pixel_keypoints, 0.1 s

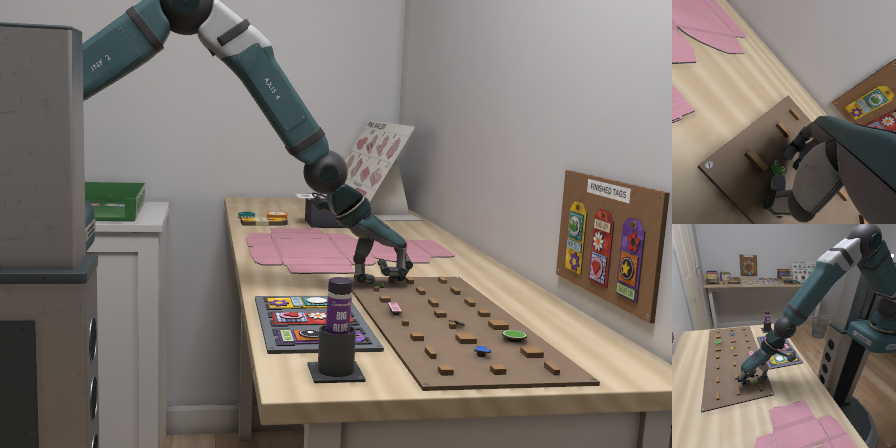R 83 112 1371, -3 99 14, 97 -1 25, 14, tips 17 27 107, 17 67 108, 6 43 74. Base. Camera 343, 4 -98 -17

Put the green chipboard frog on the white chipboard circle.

R547498501535595500554594501t500500500i499500500m500500499
